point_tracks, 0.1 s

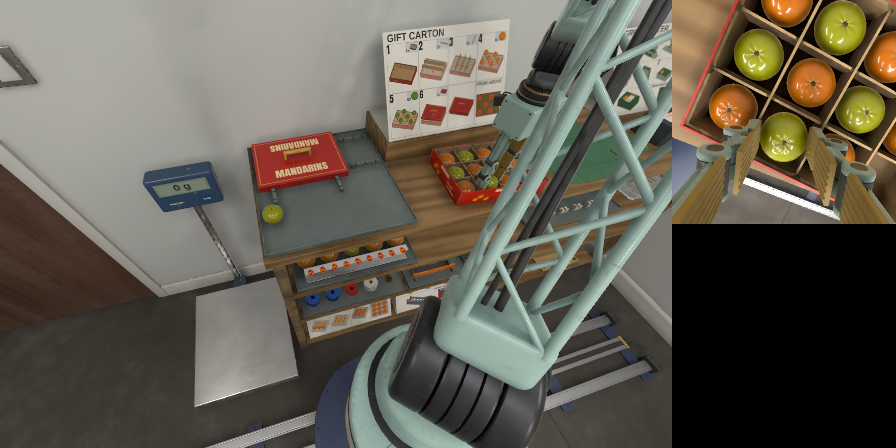R 453 -140 833, 0 61 79, 86 -41 31, 53. Camera 640, 0 -61 -79
0: (510.2, 140.3, 0.738)
1: (481.5, 179.4, 0.821)
2: (498.7, 170.5, 0.844)

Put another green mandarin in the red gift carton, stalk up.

0: (510.2, 140.3, 0.738)
1: (480.4, 180.0, 0.820)
2: (499.8, 170.0, 0.846)
